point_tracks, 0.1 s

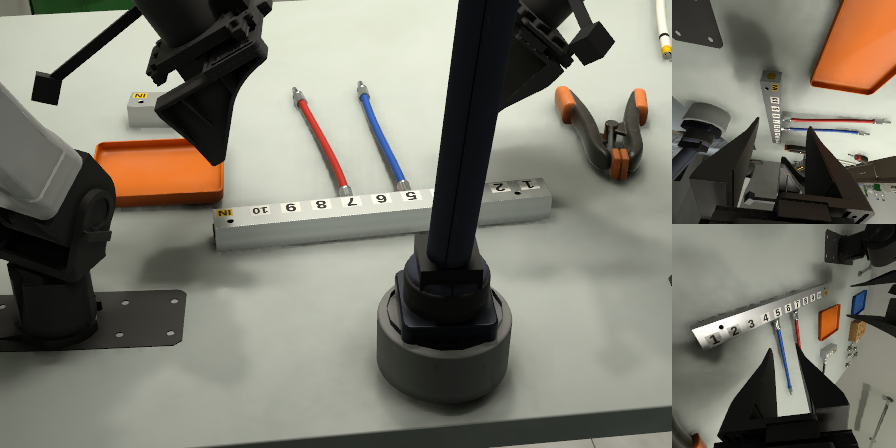R 120 -105 981, -66 67 34, -73 -47 -50, 30. L -103 -77 954, 52 70 49, -1 -57 82, 62. Camera 578, -1 -82 -58
0: (573.2, 2.6, 0.940)
1: (491.1, 117.7, 0.994)
2: (453.0, 87.9, 0.969)
10: (127.8, 21.3, 0.895)
11: (217.9, 108.8, 0.988)
12: (209.9, 157.3, 0.921)

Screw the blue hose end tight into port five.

0: (574.0, -8.5, 0.934)
1: (496.1, 110.2, 0.989)
2: (456.4, 81.7, 0.965)
10: (127.6, 8.9, 0.893)
11: (216.1, 98.9, 0.986)
12: (207.8, 146.7, 0.918)
